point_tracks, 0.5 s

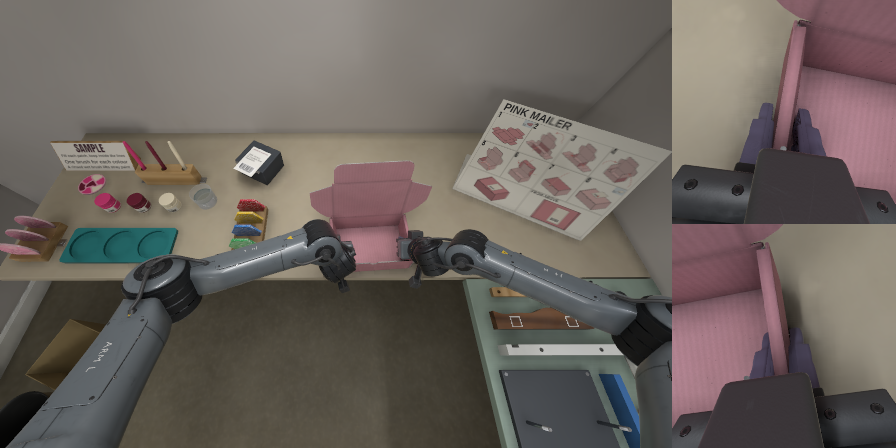R 214 53 792, -4 -11 99, 100 -6 3, 13. L -7 65 784, -5 -12 99, 100 -7 4, 23. Base. Head 0 62. Camera 752, 0 -47 -88
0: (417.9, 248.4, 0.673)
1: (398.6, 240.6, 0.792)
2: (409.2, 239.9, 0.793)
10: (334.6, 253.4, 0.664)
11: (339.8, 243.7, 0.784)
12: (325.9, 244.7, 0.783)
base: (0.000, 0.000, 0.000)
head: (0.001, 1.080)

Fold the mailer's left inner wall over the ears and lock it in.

0: (417.5, 248.8, 0.674)
1: (399.2, 240.7, 0.792)
2: (407.8, 240.1, 0.793)
10: (333.0, 253.6, 0.662)
11: (334.8, 244.0, 0.782)
12: (328.3, 244.5, 0.781)
